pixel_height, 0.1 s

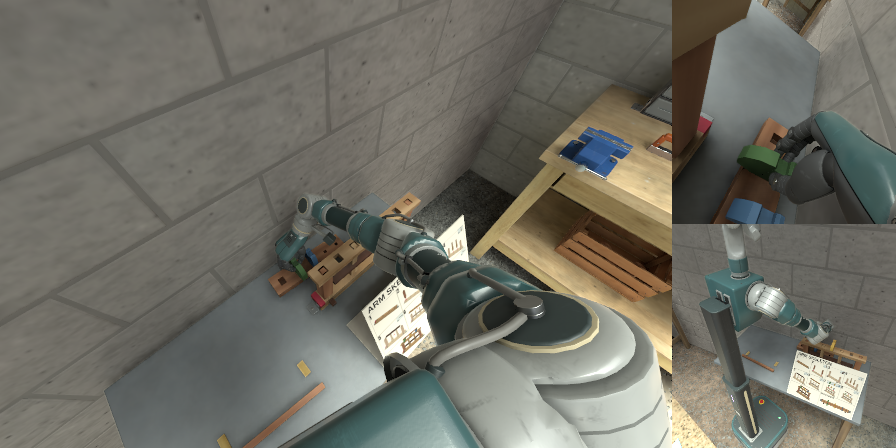R -132 794 377, 3 100 -4, -79 0 -61, 14, tips 15 30 125, 24 59 126, 6 60 125, -10 40 65, -21 39 59. Base. Head -27 56. Camera 866, 0 83 56, 100 0 0

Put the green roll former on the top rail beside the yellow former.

R294263076500500500487t503526489i497487495m499489494r500500498l500500497 B500500500
